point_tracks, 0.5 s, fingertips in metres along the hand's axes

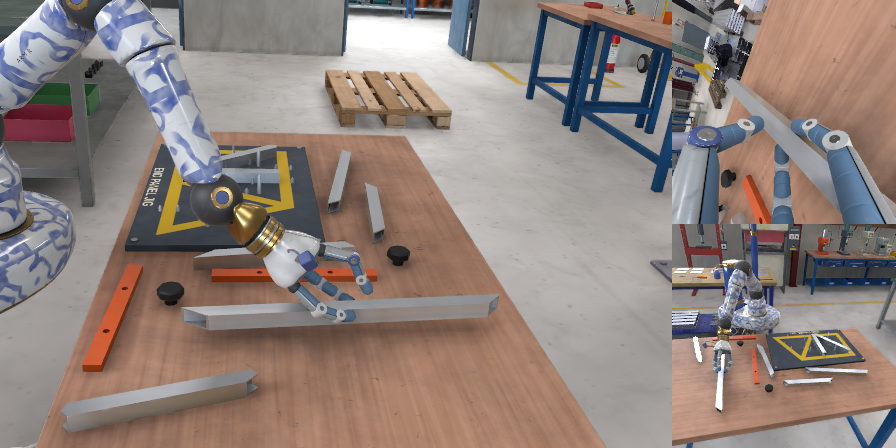R 20 118 1051, 75 61 26, -66 68 32, 33, tips 0 -34 146, 18 8 150, -19 7 150. Base. Camera 604, 6 -91 -42
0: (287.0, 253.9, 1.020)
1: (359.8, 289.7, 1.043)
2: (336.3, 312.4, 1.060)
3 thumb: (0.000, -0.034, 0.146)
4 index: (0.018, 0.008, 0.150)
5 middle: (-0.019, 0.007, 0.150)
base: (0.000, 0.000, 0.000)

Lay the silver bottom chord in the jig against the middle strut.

0: (275.8, 203.2, 1.012)
1: (345.9, 240.5, 1.047)
2: (329.2, 258.2, 1.057)
4 index: (0.003, 0.003, 0.144)
5 middle: (-0.004, 0.003, 0.144)
